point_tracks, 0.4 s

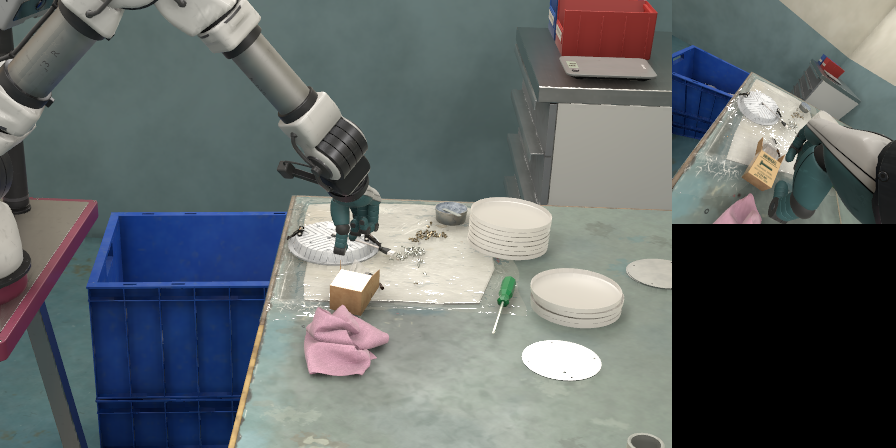R 21 38 1775, -2 92 40, 34 -37 86, 18, tips 17 23 107, 17 68 108, 6 43 74, -10 40 66. Camera 869, 2 -92 -40
0: (349.9, 176.1, 1.727)
1: (344.1, 251.5, 1.759)
2: (352.2, 242.2, 1.792)
3: (0.017, 0.023, 0.107)
4: (0.017, 0.068, 0.108)
5: (0.006, 0.043, 0.074)
6: (-0.010, 0.040, 0.066)

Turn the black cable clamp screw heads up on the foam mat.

0: (368.8, 179.4, 1.792)
1: (365.9, 251.3, 1.826)
2: (367.1, 243.8, 1.853)
3: (0.018, 0.027, 0.107)
4: (0.018, 0.060, 0.108)
